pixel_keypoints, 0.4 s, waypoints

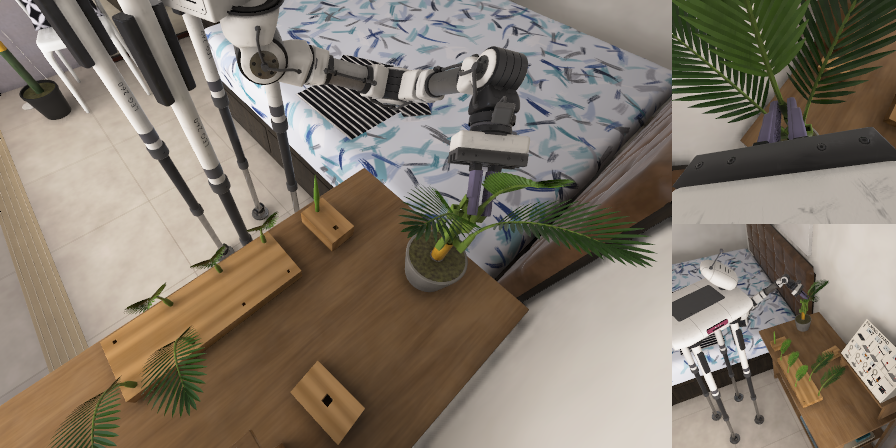R 241 -26 516, -11 99 7, -99 -11 4, 11. Base. Camera 754, 2 -52 -85

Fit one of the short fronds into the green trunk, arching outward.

R648375517645481517633479516 B500500500
